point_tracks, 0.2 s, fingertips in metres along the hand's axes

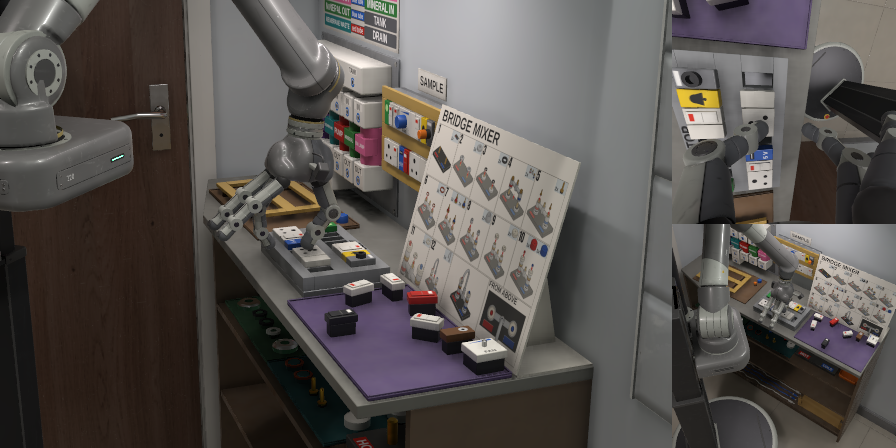R -77 23 1788, -14 96 24, -93 -5 -37, 44, tips 0 -33 174, 30 123 158, 0 35 178, -30 123 158. Base. Camera 633, 0 -95 -30
0: (298.6, 167.4, 1.759)
1: (306.9, 237.6, 1.800)
2: (270.6, 236.0, 1.776)
3 thumb: (0.000, -0.033, 0.174)
4 index: (0.030, 0.123, 0.158)
5 middle: (0.000, 0.035, 0.178)
6 ring: (-0.030, 0.123, 0.158)
base: (0.000, 0.000, 0.000)

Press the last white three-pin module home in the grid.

0: (298.0, 179.8, 1.764)
1: (306.5, 249.9, 1.806)
2: (267.6, 247.7, 1.780)
3 thumb: (0.000, -0.037, 0.176)
4 index: (0.030, 0.124, 0.157)
6 ring: (-0.030, 0.124, 0.158)
